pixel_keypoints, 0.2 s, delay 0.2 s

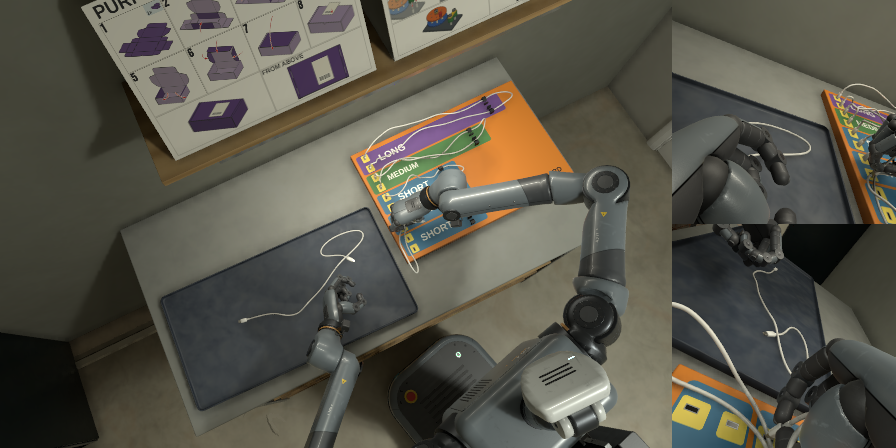R 187 6 1521, -6 34 94, -97 20 -13, 0, tips 16 34 107, 24 50 109, 6 45 63, -14 42 56. L 58 177 1433, 75 -28 59, 59 68 -44, 10, tips 17 -28 107, 26 -64 109, 6 -44 75, -13 -40 67. Base. Camera 1508, -5 -29 -96

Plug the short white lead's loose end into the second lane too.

R572478500567500500561502500t504518491i499484487m500500500r500499501 L486621500525603499516588502t500500500i500500500m500500499r500500500
